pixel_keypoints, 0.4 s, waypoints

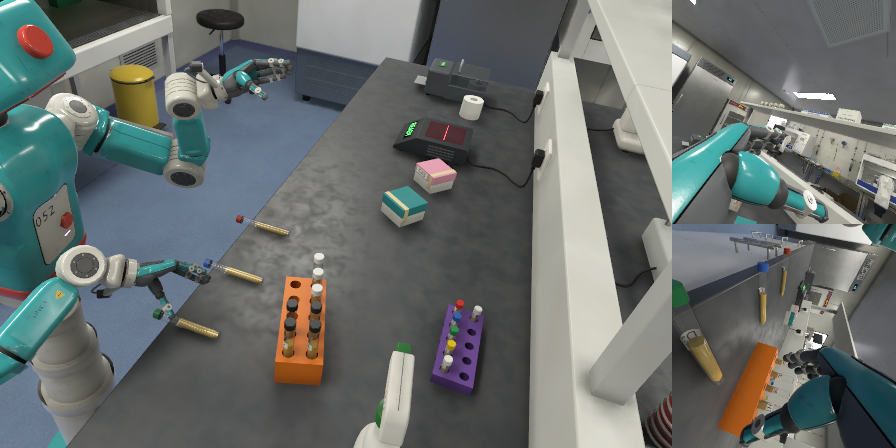R -241 118 773, 64 73 25, 47 -63 62, 63, tips 10 -8 81, 14 69 82, 3 70 83, -8 70 80, -19 69 68. L -101 -239 792, 89 33 -32, -44 80 -40, 63, tips 10 8 81, 14 -69 82, 3 -70 83, -8 -70 80, -19 -69 68. Camera 684, 11 -78 -62

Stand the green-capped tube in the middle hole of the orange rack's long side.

R292539525335637509364586523 L381260500426310500451259500
